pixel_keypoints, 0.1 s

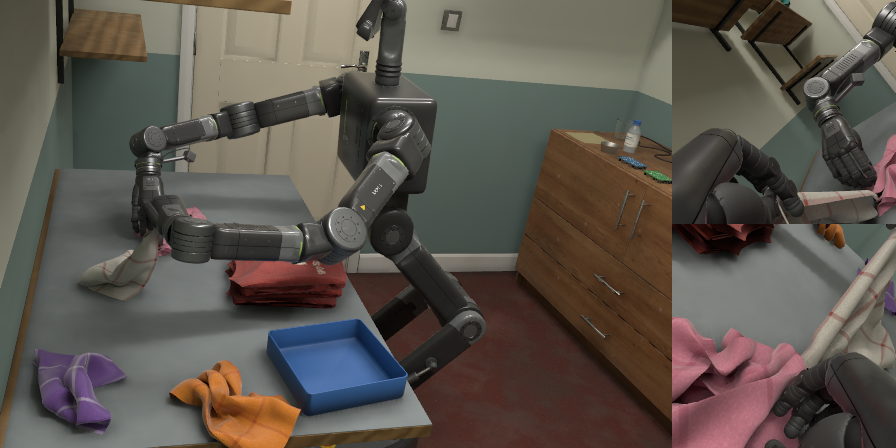R -444 19 1737, -12 92 37, 29 39 -87, 15, tips 16 38 123, 21 74 127, 4 62 125, -12 60 121, -28 62 109. L -347 11 1437, -42 41 81, 27 91 -31, 0, tips 6 -61 117, 22 -49 123, 3 -72 128, -12 -55 121, -28 -57 109. Base. Camera 784, 13 -91 -40

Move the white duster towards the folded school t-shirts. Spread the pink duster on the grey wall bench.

R321446501319507507320518504t499490502i501491498m500505500r500507500l501507500 L342486503329531502327514504t514479486i497512493m502518493r500500501l500500500 B500500500
